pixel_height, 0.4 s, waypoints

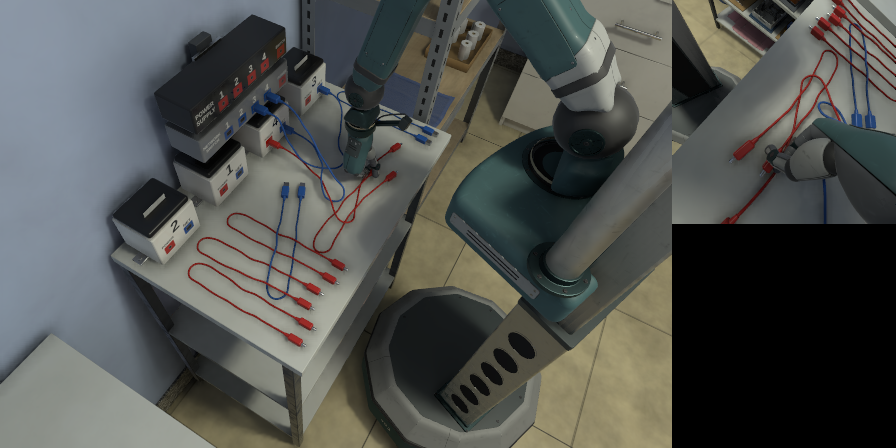R 118 829 735, 39 80 46, -50 60 -62, 0, tips 42 57 113, 19 48 121, 5 40 64. Base. Camera 841, 4 82 56, 100 -5 0

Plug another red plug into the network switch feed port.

R372153037501499501500t481514495i501497499m500500500 B500500500
